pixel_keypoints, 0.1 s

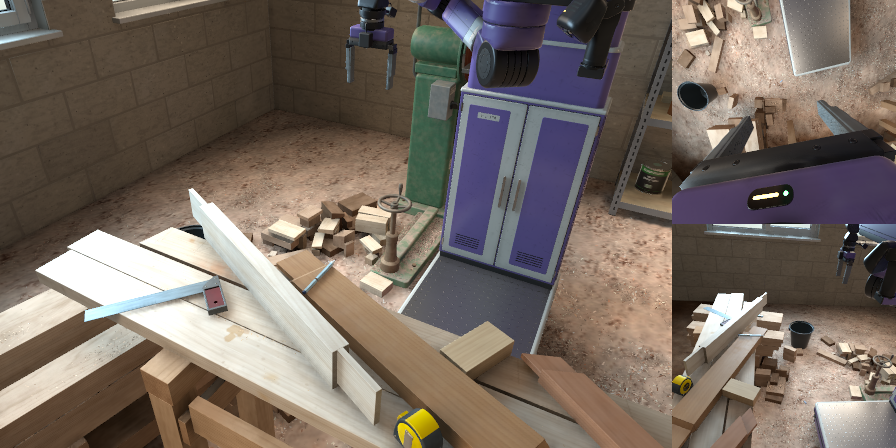R 95 -402 1424, -1 84 54, 87 27 -41, 110. Camera 781, 1 -84 -54

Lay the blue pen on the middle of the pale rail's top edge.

R534220500518283494547289506
